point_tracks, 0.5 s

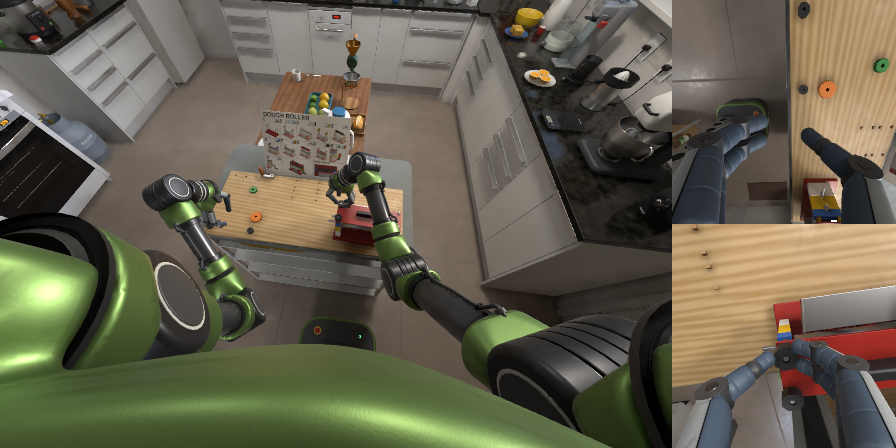R 19 -87 888, 0 47 88, 98 19 -11, 19, tips 0 -18 145, 12 17 146, -12 19 147. L -383 -30 767, 1 47 88, 26 -85 45, 36, tips 0 27 145, 12 -26 146, -12 -26 147. Base. Head 8 62. Camera 1825, 0 -47 -88
0: (340.3, 181.9, 0.782)
1: (334.9, 200.2, 0.890)
2: (344.6, 202.0, 0.886)
3: (0.000, -0.018, 0.145)
4: (0.012, 0.017, 0.146)
5: (-0.012, 0.019, 0.147)
10: (205.0, 194.0, 0.661)
11: (227.2, 207.6, 0.779)
12: (219.1, 221.4, 0.754)
13: (0.000, 0.027, 0.145)
14: (0.012, -0.026, 0.146)
15: (-0.012, -0.026, 0.147)
base: (0.000, 0.000, 0.000)
head: (0.133, 1.081)

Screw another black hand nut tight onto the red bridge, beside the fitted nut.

0: (340.7, 182.0, 0.781)
1: (338.6, 199.1, 0.892)
2: (341.2, 202.8, 0.884)
3: (0.000, 0.000, 0.137)
4: (0.012, 0.005, 0.142)
5: (-0.012, 0.002, 0.140)
10: (205.3, 194.0, 0.660)
11: (227.3, 207.6, 0.779)
12: (219.4, 221.3, 0.754)
13: (0.000, 0.028, 0.145)
15: (-0.012, -0.026, 0.146)
base: (0.000, 0.000, -0.001)
